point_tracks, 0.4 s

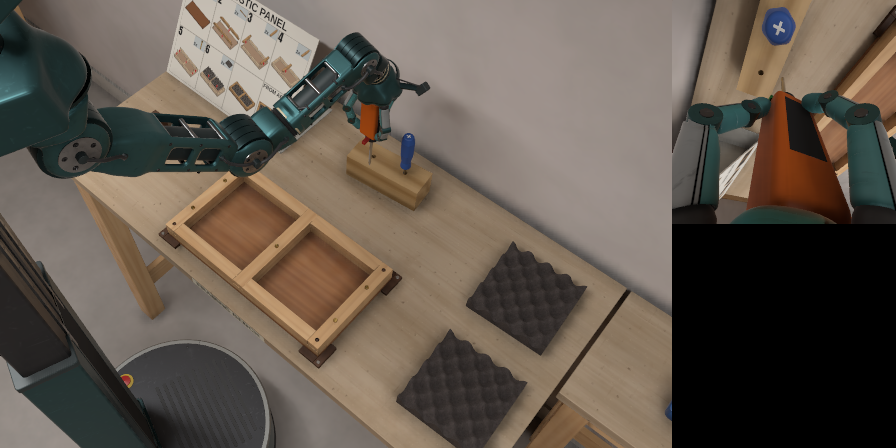R 80 -209 1488, -2 59 80, -65 60 -46, 39, tips 0 -23 150, 25 15 152, -26 15 151. Base. Camera 1351, 0 -55 -84
0: (376.5, 81.2, 1.392)
1: (381.5, 116.7, 1.502)
2: (364.2, 131.6, 1.475)
3: (0.000, -0.023, 0.150)
4: (0.025, 0.015, 0.152)
5: (-0.026, 0.015, 0.151)
base: (0.000, 0.000, 0.000)

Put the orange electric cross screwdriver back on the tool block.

0: (379.9, 70.9, 1.420)
1: (382.8, 107.7, 1.527)
2: (370.6, 118.9, 1.507)
3: (0.000, 0.001, 0.138)
4: (-0.012, -0.007, 0.128)
5: (0.011, -0.005, 0.128)
